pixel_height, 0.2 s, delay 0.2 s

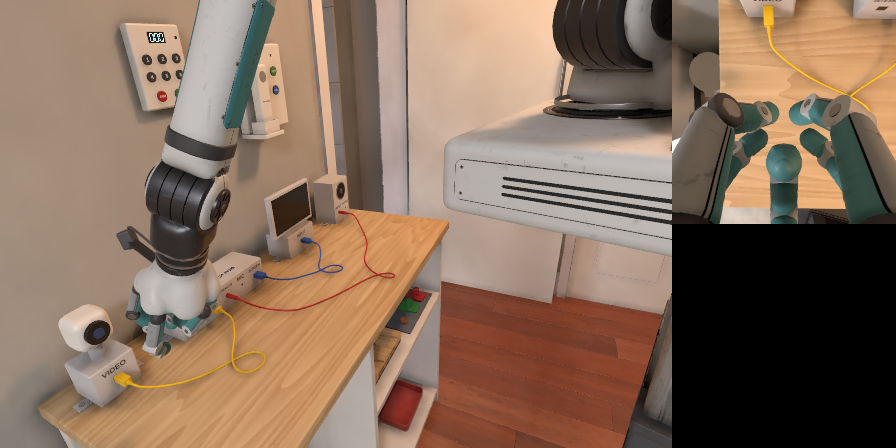R -269 345 447, -39 90 21, 92 36 17, 27, tips 0 -21 147, 19 -6 147, 13 19 147, 13 -17 94, -21 -7 147. Base. Camera 512, -3 39 92, 100 9 0

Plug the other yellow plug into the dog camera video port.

R173332168499500499500t500500500i500500500m500500500r500500500l500500500 B500500500
